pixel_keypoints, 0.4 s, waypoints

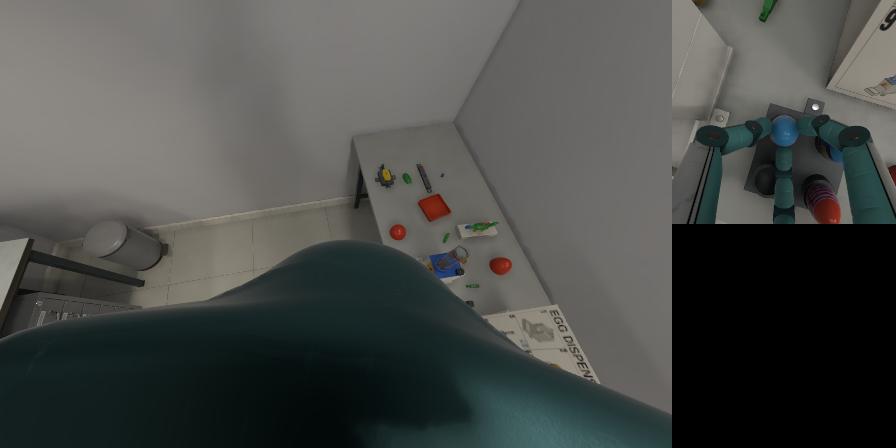R 393 324 862, 41 19 89, 0 98 -21, 30, tips 0 -23 153, 21 12 153, -20 11 153. Base. Camera 962, 0 -42 -91

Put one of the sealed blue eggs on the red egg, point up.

R605638500605623498606637503t500510495i487493493m513493493 B500500500
